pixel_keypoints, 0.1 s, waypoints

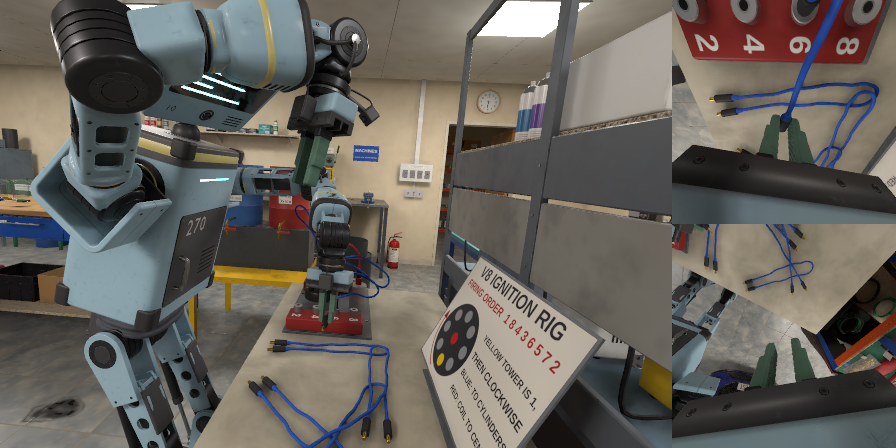R -48 -73 512, -25 97 -1, 64 16 -75, 21. L -24 236 832, -9 100 0, 96 9 -26, 13. Base. Camera 455, 5 -99 -16

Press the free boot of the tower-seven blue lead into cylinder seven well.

R487318500461428501476429500 L496542494496614499488611494 B500500500
